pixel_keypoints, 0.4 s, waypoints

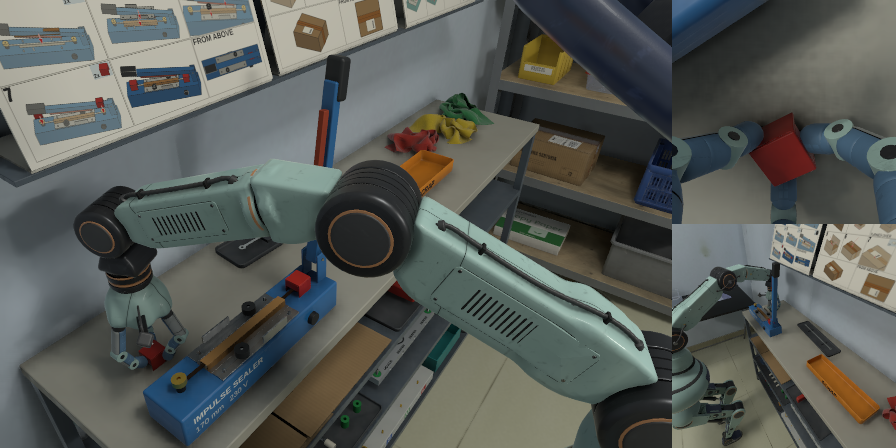R -294 204 802, -1 82 57, -100 -6 7, 29, tips 0 -24 146, 18 10 145, -21 12 146. Base. Camera 1489, 1 -82 -57

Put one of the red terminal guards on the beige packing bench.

R301606500334691500300687501t500495500i504502500m496502500 B500500500
